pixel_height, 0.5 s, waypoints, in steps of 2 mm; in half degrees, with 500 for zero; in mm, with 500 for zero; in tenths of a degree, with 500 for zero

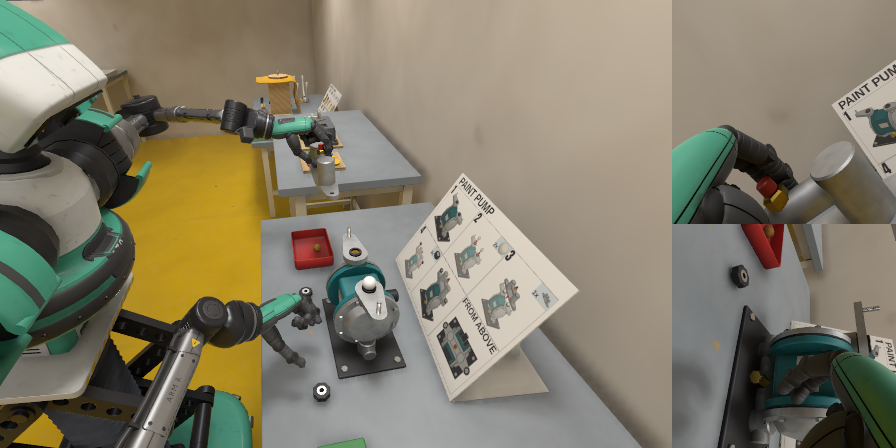R -63 528 427, 61 79 -6, 23 -11 97, 72, tips 15 3 124, 24 90 125, 6 90 125, -10 40 66, -22 39 60. L -41 320 809, 55 83 10, -82 55 -15, 22, tips 16 -27 124, 23 -63 125, 6 -63 125, -10 -38 59, -21 -40 53. Base. Camera 1386, -1 54 84, 100 2 0

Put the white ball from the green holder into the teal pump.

R333417427499521501501t500500500i500500500m500500500r500500500l500500500 L320155533500500500485t502474491i498513495m499513494r500500500l501500500 B500500500
